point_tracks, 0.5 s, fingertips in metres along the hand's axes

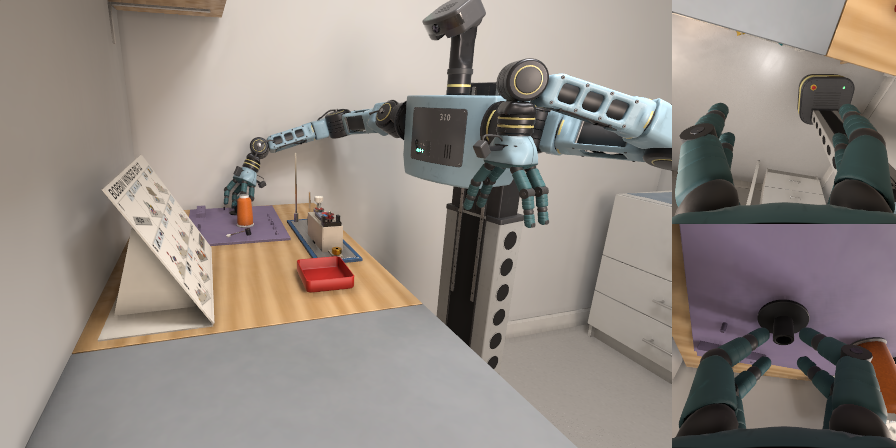R -358 -71 1460, -37 92 -15, 76 20 -62, 30, tips 18 -23 131, 19 24 131, -19 23 131, -19 -23 131. L 304 -26 750, -2 96 29, -51 -26 82, 112, tips 19 66 131, 19 -66 131, -19 -66 131, -19 66 131. Base. Camera 406, 2 -96 -29
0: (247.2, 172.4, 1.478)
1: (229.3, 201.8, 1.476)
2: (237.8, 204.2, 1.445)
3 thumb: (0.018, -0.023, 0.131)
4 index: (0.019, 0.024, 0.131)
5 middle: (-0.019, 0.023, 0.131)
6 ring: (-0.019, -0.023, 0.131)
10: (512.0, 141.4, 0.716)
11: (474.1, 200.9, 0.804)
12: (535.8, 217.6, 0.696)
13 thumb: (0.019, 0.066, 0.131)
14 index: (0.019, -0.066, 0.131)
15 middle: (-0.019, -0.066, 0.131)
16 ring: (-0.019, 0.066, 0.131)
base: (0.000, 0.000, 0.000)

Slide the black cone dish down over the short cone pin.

0: (247.2, 172.4, 1.478)
1: (231.7, 202.4, 1.467)
2: (235.3, 203.5, 1.454)
3 thumb: (0.018, -0.002, 0.126)
4 index: (0.019, -0.001, 0.123)
5 middle: (-0.019, -0.003, 0.123)
6 ring: (-0.019, 0.004, 0.122)
10: (511.9, 141.4, 0.715)
11: (474.0, 200.9, 0.804)
12: (535.7, 217.6, 0.696)
